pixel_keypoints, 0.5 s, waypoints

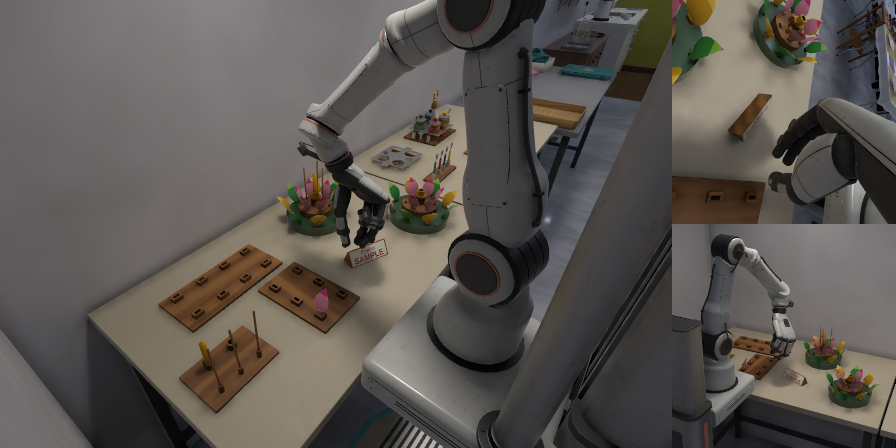R 44 38 936, -12 97 20, 85 0 52, 20, tips 21 46 177, 33 88 178, 9 87 178, -14 57 94, -30 56 84. Base. Camera 698, -1 -82 -57

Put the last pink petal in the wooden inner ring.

R487500405486581400494575409t500500500i500500500m500500500r500500500l500500500
